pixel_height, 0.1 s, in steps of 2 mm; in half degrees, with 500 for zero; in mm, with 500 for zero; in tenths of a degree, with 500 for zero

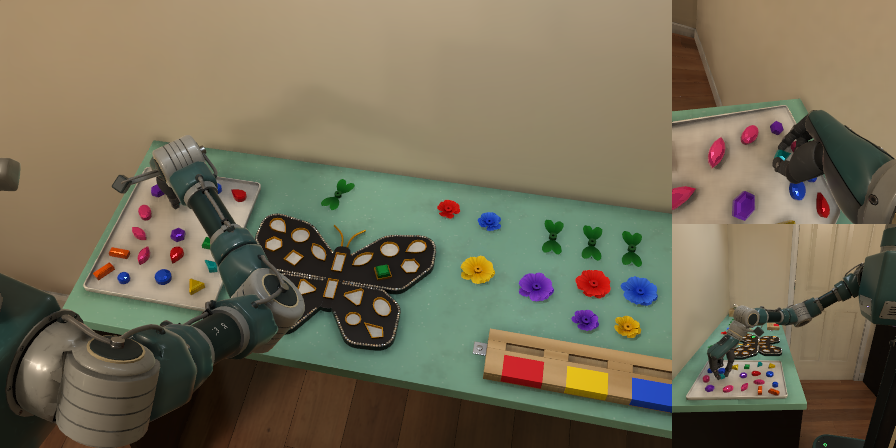R -359 1155 1068, -1 100 3, -43 -4 90, 5, tips 15 32 124, 16 58 125, 6 45 66, -10 41 57, -21 41 52. Base. Camera 1967, -3 76 65, 100 4 0

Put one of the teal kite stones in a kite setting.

R176197415500511500495t501506499i501495499m500500498r499501500l500501500 B500500500
